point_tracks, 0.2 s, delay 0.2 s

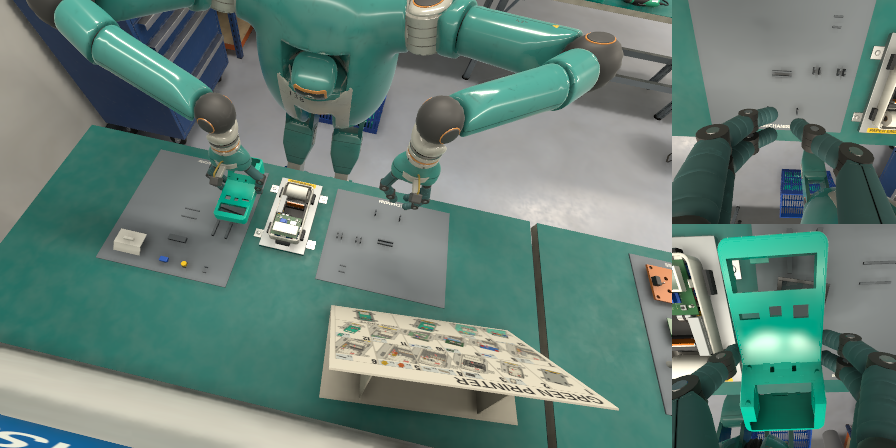R -239 -96 799, -8 45 89, -98 -20 2, 73, tips 0 -49 145, 12 42 146, -12 42 146. L 142 -55 709, -8 45 89, -98 -22 2, 12, tips 0 15 146, 12 -14 147, -12 -14 147. Base. Camera 761, 8 -46 -89
0: (228.1, 153.0, 0.692)
1: (256.9, 188.1, 0.798)
2: (220.2, 180.6, 0.800)
3: (0.000, -0.049, 0.145)
4: (0.012, 0.042, 0.146)
5: (-0.012, 0.042, 0.146)
10: (416.4, 164.5, 0.602)
11: (392.7, 196.4, 0.709)
12: (406.9, 199.6, 0.709)
13: (0.000, 0.015, 0.146)
14: (0.012, -0.014, 0.147)
15: (-0.012, -0.014, 0.147)
base: (0.000, 0.000, 0.000)

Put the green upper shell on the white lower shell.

0: (271.4, 162.8, 0.690)
1: (291.7, 196.6, 0.795)
2: (260.8, 189.9, 0.798)
3: (0.000, -0.037, 0.145)
4: (0.012, 0.031, 0.145)
5: (-0.012, 0.032, 0.146)
10: (416.3, 164.5, 0.602)
11: (392.6, 196.4, 0.709)
12: (406.9, 199.6, 0.709)
13: (0.000, 0.015, 0.145)
